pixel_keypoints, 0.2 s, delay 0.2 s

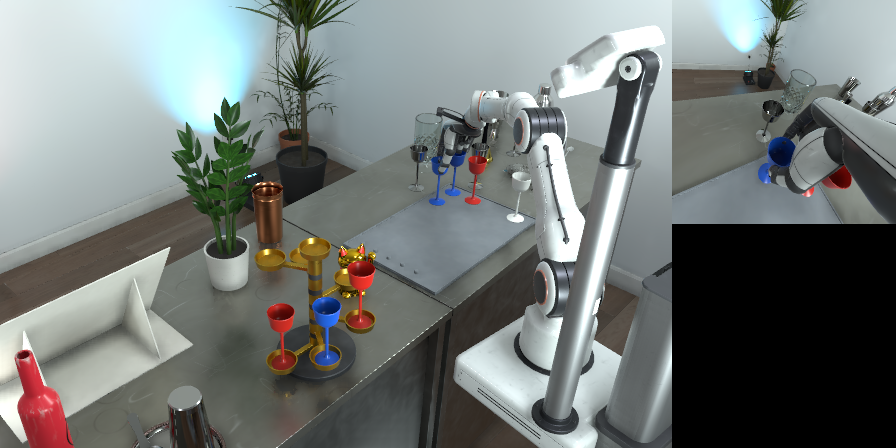R 332 -194 2152, -27 82 51, 3 -52 85, 29, tips 21 32 176, 21 102 178, 9 62 95, -14 58 85, -30 58 76. Base. Camera 1115, 0 -85 -53

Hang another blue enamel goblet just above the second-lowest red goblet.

R617348484603403487602395482t500508499i501491498m500501495r499502495l500501496 B500500500
